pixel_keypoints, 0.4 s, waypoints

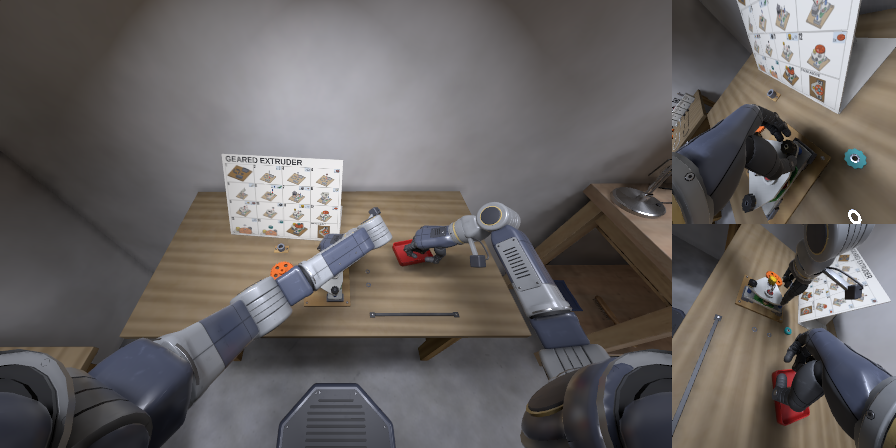R 251 104 702, 0 64 77, -94 -26 22, 10, tips 17 29 107, 18 65 108, 6 43 74, -10 40 66, -21 39 60. L -3 106 774, 0 64 77, 91 32 -27, 31, tips 14 -24 124, 24 -70 125, 6 -70 125, -9 -40 66, -22 -39 59. Base. Head 0 50. Camera 733, 0 -64 -77

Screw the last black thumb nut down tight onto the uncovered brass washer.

R595514501t500500500i500500500m500500500r500500500l501500500 L498513502503550503493543500t501494500i500507500m500506500r500500499l500500500 B500500500
